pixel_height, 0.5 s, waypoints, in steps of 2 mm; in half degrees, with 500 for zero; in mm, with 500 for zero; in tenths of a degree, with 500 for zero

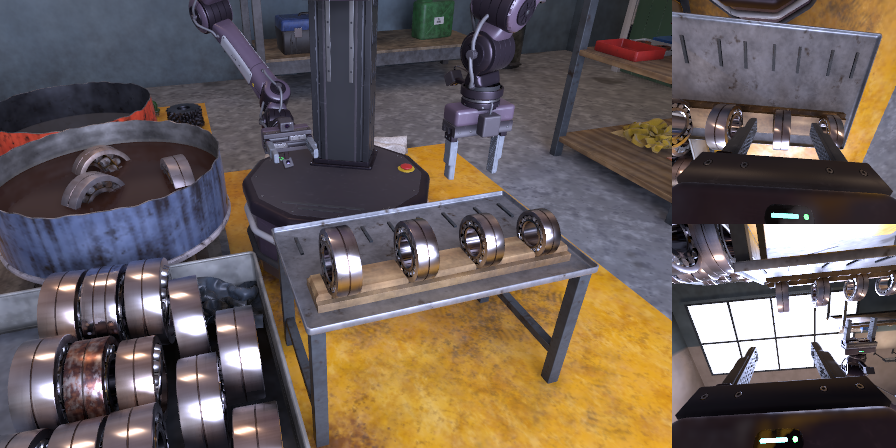R -93 432 997, 28 0 -96, 96 0 28, 76. L 242 390 826, 0 100 0, 96 0 29, 76. Base. Camera 872, -1 52 85, 100 1 0

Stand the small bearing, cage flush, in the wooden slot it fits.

R294153220 L469165242500500500500 B500500500
